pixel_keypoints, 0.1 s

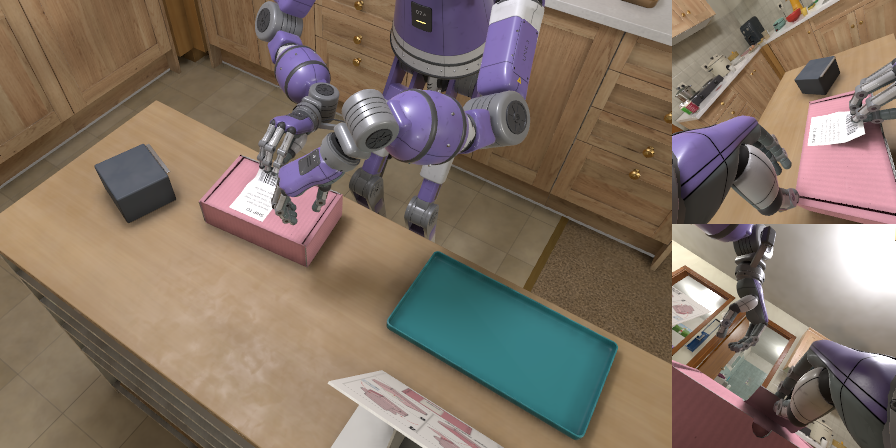R -120 -108 1062, -42 90 -12, -21 -22 -95, 0, tips 15 42 123, 21 52 125, 4 52 125, -12 48 121. L -55 -30 939, 0 62 78, 99 -10 8, 26, tips 15 -26 124, 21 -67 126, 4 -68 125, -12 -68 122. Base. Camera 864, 0 -62 -79

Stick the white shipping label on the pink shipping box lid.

R464337500t501513495i499490496m500495497r500499499 L446393522463463520441468521t500500501i500500500m500500500r500500500 B500500500
